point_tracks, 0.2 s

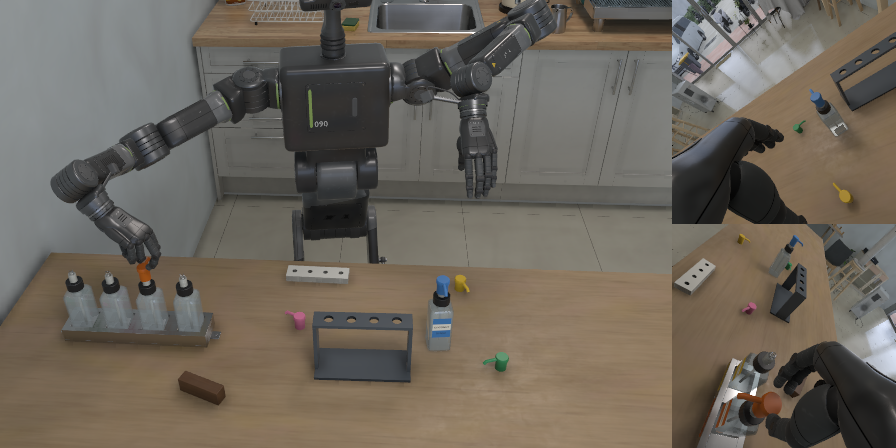R -425 80 1509, 3 82 58, 95 15 -26, 29, tips 15 24 124, 24 68 125, 7 69 126, -10 40 66, -22 39 59. L 298 -102 1573, 2 82 58, -7 -57 82, 96, tips 15 12 123, 21 -106 124, 4 -106 125, -13 -107 122, -28 -104 102. Base. Camera 2014, -2 -82 -57
0: (129.4, 214.3, 1.440)
1: (130.4, 257.7, 1.515)
2: (150.2, 261.4, 1.503)
3: (0.015, 0.024, 0.124)
4: (0.024, 0.068, 0.125)
5: (0.007, 0.069, 0.126)
6: (-0.010, 0.040, 0.066)
7: (-0.022, 0.039, 0.059)
10: (470.9, 130.9, 1.504)
11: (460.6, 165.2, 1.620)
12: (471.9, 191.7, 1.525)
13: (0.015, 0.012, 0.123)
14: (0.021, -0.106, 0.124)
15: (0.004, -0.106, 0.125)
16: (-0.013, -0.107, 0.122)
17: (-0.028, -0.104, 0.102)
base: (0.000, 0.000, 0.000)

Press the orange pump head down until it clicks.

0: (130.0, 214.3, 1.440)
1: (130.9, 257.6, 1.516)
2: (150.8, 261.4, 1.503)
3: (0.015, 0.025, 0.124)
5: (0.007, 0.068, 0.126)
6: (-0.010, 0.040, 0.065)
10: (471.1, 130.9, 1.504)
11: (460.7, 165.2, 1.620)
12: (471.9, 191.7, 1.525)
